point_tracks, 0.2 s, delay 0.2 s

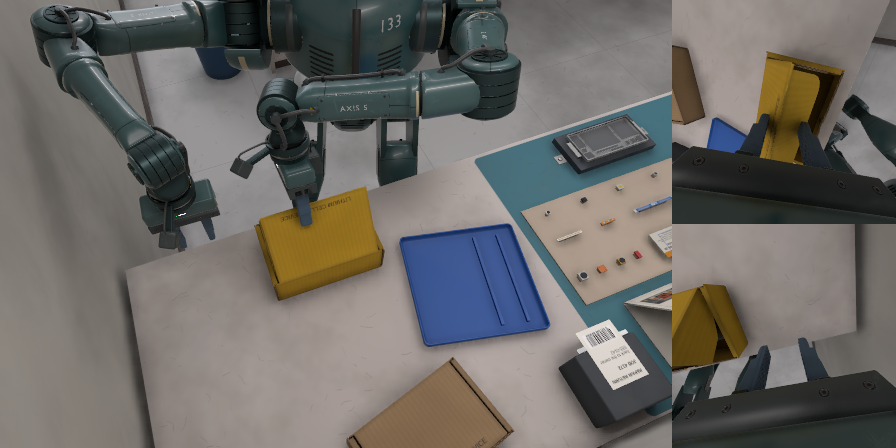R -248 22 835, 1 52 85, -94 29 -16, 40. L -61 -25 838, 10 73 68, -33 -62 71, 41. Base. Camera 865, -1 -52 -86
0: (174.8, 196.6, 0.733)
1: (211.9, 230.4, 0.840)
2: (178.3, 240.3, 0.830)
10: (289.2, 153.2, 0.756)
11: (296.1, 199.1, 0.859)
12: (305.5, 219.6, 0.816)
base: (0.000, 0.000, 0.000)

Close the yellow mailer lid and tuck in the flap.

0: (174.9, 196.8, 0.733)
1: (211.9, 230.6, 0.840)
2: (178.3, 240.5, 0.830)
10: (285.5, 151.7, 0.801)
11: (295.3, 201.8, 0.894)
12: (303.1, 217.9, 0.846)
